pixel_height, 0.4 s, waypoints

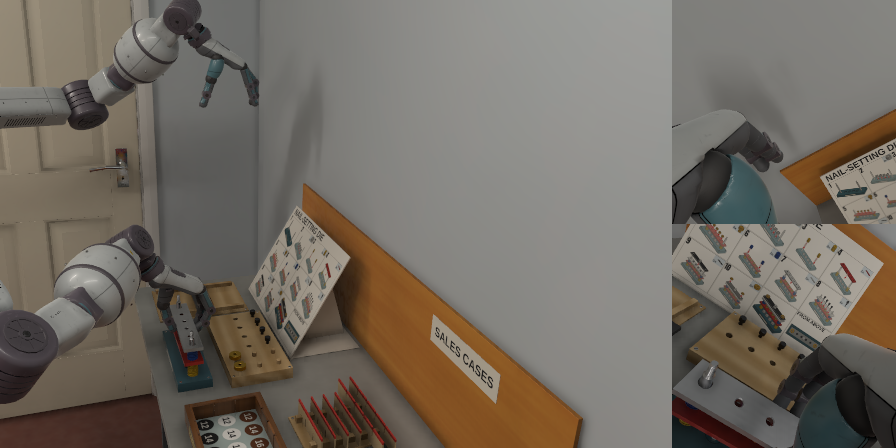R -331 783 1422, 2 100 1, 93 -2 36, 38, tips 21 29 153, 34 88 155, 9 88 154. L -279 300 1807, 0 100 0, -89 0 -45, 119, tips 22 14 152, 30 -130 154, 6 -130 154. Base. Camera 888, 2 34 94, 100 -5 0

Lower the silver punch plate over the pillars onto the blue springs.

R184323105500500500498t500500500m500500500 L228100587 B500500500
